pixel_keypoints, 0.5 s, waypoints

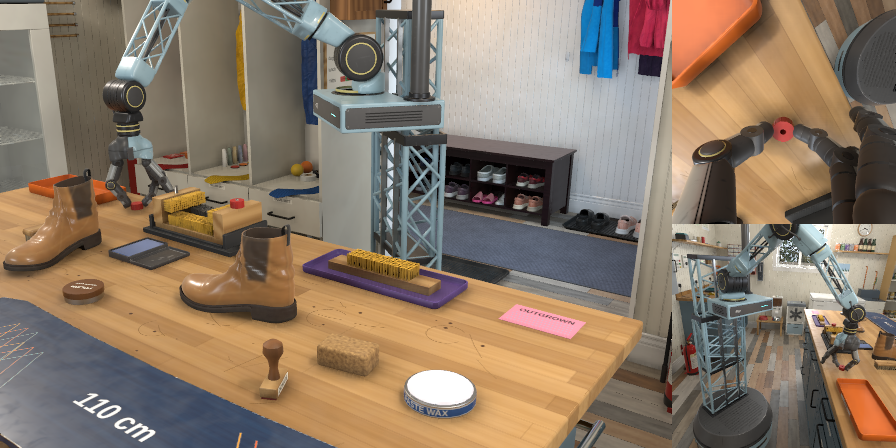R -539 -67 1862, 2 95 30, 96 -10 25, 25, tips 0 -26 175, 30 94 177, 0 22 177, -30 101 174. Base. Camera 530, -1 -95 -31

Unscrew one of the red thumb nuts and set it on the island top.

R296396500291463499311459500t500498500i500500500m500501500r500500500 B500500500
